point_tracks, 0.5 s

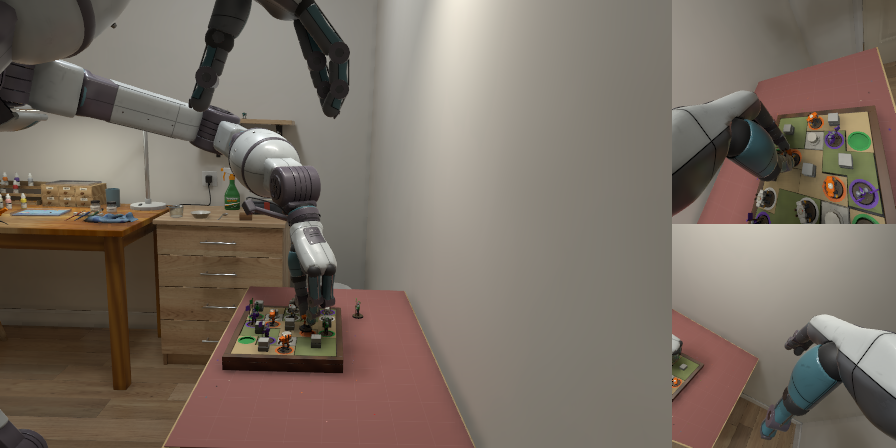R -76 -137 513, -3 98 19, 100 3 1, 119, tips 21 -14 152, 30 130 154, 6 130 155. L -51 166 883, -6 97 22, -54 -21 82, 0, tips 22 -43 153, 24 -72 155, 9 -54 86. Base. Camera 1181, 3 -98 -19
0: (265.8, -21.3, 0.490)
1: (201.4, 95.0, 0.512)
2: (328.7, 99.5, 0.514)
3: (0.021, -0.014, 0.152)
4: (0.030, 0.130, 0.154)
5: (0.006, 0.130, 0.155)
10: (310.9, 249.8, 0.857)
11: (305.4, 309.4, 0.891)
12: (310.6, 313.2, 0.875)
13: (0.022, -0.043, 0.153)
14: (0.024, -0.072, 0.155)
15: (0.009, -0.054, 0.086)
base: (0.000, 0.000, 0.000)

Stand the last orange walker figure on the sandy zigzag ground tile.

0: (266.2, -21.4, 0.490)
1: (201.8, 95.1, 0.512)
2: (329.2, 99.6, 0.514)
10: (314.1, 255.3, 0.852)
11: (308.8, 314.9, 0.886)
12: (314.1, 318.9, 0.870)
13: (0.022, -0.046, 0.152)
14: (0.024, -0.069, 0.154)
15: (0.009, -0.054, 0.087)
